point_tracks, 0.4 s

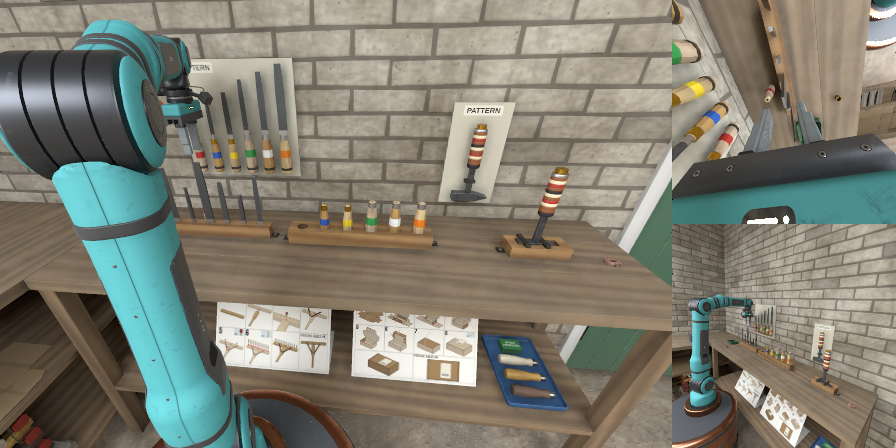R -407 -216 848, 2 87 49, -10 49 -87, 34. Camera 507, -1 -87 -49
0: (179.9, 101.4, 0.789)
1: (196.2, 144.3, 0.871)
2: (186.3, 149.4, 0.824)

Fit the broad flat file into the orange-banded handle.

0: (182.0, 108.8, 0.798)
1: (197.9, 150.6, 0.880)
2: (188.3, 156.0, 0.834)
